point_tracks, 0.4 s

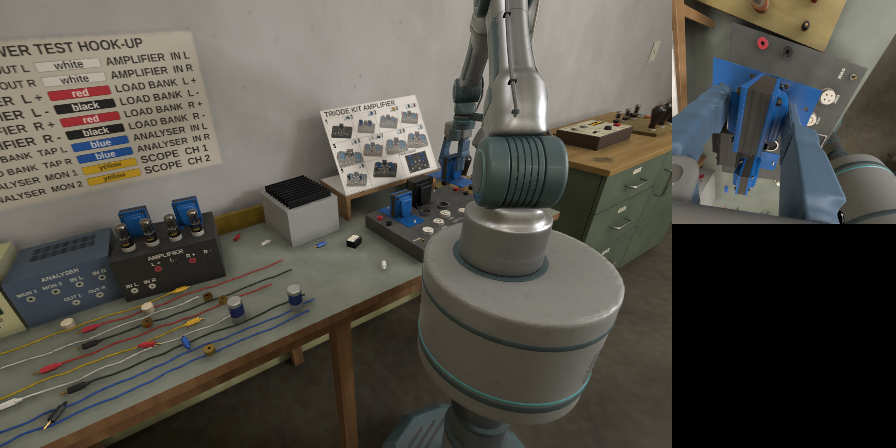R 425 -199 1167, 7 88 47, 52 37 -77, 61. Base. Camera 589, -7 -87 -49
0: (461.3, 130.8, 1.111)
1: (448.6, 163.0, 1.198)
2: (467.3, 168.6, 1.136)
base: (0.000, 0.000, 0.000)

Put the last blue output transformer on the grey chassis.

0: (461.0, 142.2, 1.131)
1: (449.0, 172.9, 1.217)
2: (465.4, 178.6, 1.162)
